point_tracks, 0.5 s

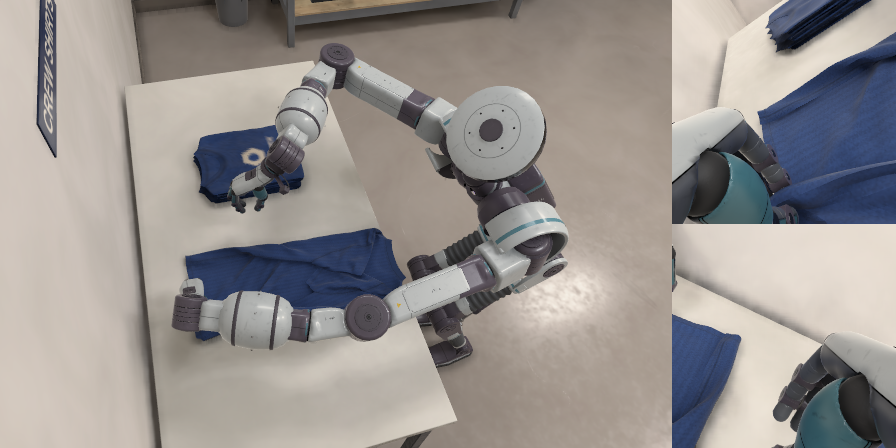R -269 -54 1694, -5 57 82, -100 -1 -6, 25, tips 21 35 153, 30 81 155, 6 81 155. L -402 250 1600, -7 57 82, 36 78 -51, 0, tips 22 -50 151, 30 -71 154, 6 -71 154. Base. Camera 1509, 6 -57 -82
0: (245.8, 181.5, 1.595)
1: (256.2, 205.8, 1.695)
2: (241.6, 205.6, 1.692)
3: (0.021, 0.035, 0.153)
4: (0.030, 0.081, 0.155)
5: (0.006, 0.081, 0.155)
10: (192.8, 288.7, 1.501)
11: (199.6, 310.6, 1.595)
12: (198.1, 304.8, 1.605)
13: (0.022, -0.050, 0.151)
14: (0.030, -0.071, 0.154)
15: (0.006, -0.071, 0.154)
base: (0.000, 0.000, 0.000)

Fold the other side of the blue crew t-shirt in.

0: (245.9, 181.5, 1.595)
1: (256.3, 205.8, 1.695)
2: (241.6, 205.6, 1.693)
4: (0.030, 0.080, 0.155)
10: (192.2, 286.4, 1.505)
11: (199.8, 311.4, 1.594)
12: (196.7, 299.7, 1.614)
13: (0.021, -0.037, 0.153)
14: (0.030, -0.079, 0.155)
15: (0.006, -0.079, 0.154)
